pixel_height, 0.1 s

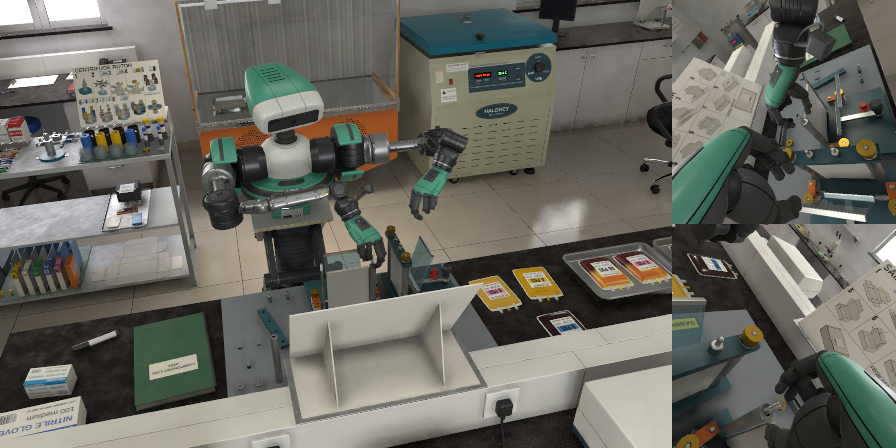R 60 972 1374, 3 100 -5, 66 -5 -75, 34, tips 15 23 124, 24 72 125, 7 71 125, -10 40 66, -21 39 60. L 218 873 1464, 0 100 0, 74 0 67, 24, tips 15 -27 124, 23 -66 126, 7 -67 125, -10 -40 66, -22 -39 59. Base. Camera 1187, -2 52 85, 100 4 0

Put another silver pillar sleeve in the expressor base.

R362258236501505500501t500499500i500501500m500501500r500500500l500500500 L422211314500500500501t500500500i500500500m500500500r500500500l500500499 B500500500
